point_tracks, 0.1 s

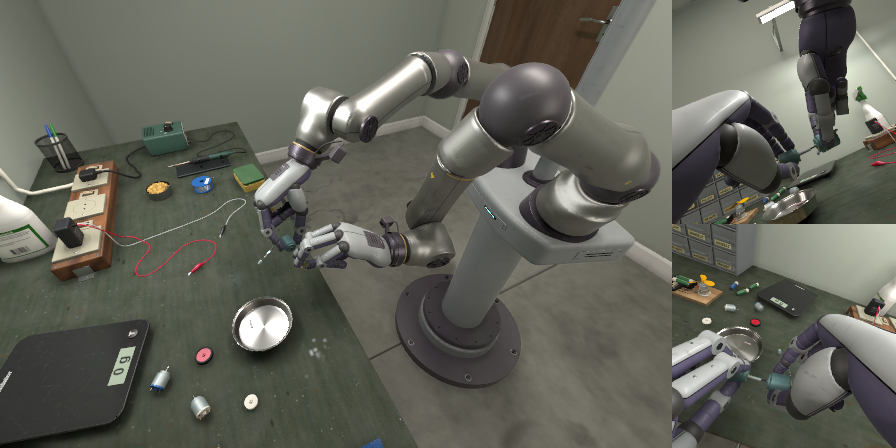R -95 31 582, 12 90 41, -92 25 -29, 0, tips 17 33 137, 24 67 138, 6 31 78, -11 28 70. L -57 67 550, -88 44 19, 42 51 75, 15, tips 17 -36 137, 24 -68 137, 6 -68 138, -11 -28 70. Camera 524, 0 -73 -68
0: (273.4, 179.6, 0.533)
1: (291.0, 237.8, 0.585)
2: (280.9, 240.5, 0.580)
3: (0.017, 0.033, 0.137)
4: (0.024, 0.067, 0.138)
5: (0.006, 0.031, 0.078)
6: (-0.011, 0.028, 0.070)
10: (362.5, 231.2, 0.527)
11: (308.4, 263.4, 0.563)
12: (299.0, 255.5, 0.537)
13: (0.017, -0.036, 0.137)
14: (0.024, -0.068, 0.137)
15: (0.006, -0.068, 0.138)
16: (-0.011, -0.028, 0.070)

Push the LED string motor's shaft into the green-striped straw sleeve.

0: (273.2, 179.5, 0.533)
1: (290.7, 237.7, 0.586)
2: (280.7, 240.4, 0.580)
3: (0.021, 0.055, 0.130)
4: (0.022, 0.046, 0.129)
5: (0.005, 0.031, 0.079)
10: (362.9, 231.3, 0.527)
11: (306.8, 262.0, 0.557)
12: (301.3, 257.5, 0.542)
13: (0.018, -0.055, 0.130)
14: (0.023, -0.059, 0.134)
15: (0.005, -0.058, 0.133)
16: (-0.011, -0.028, 0.071)
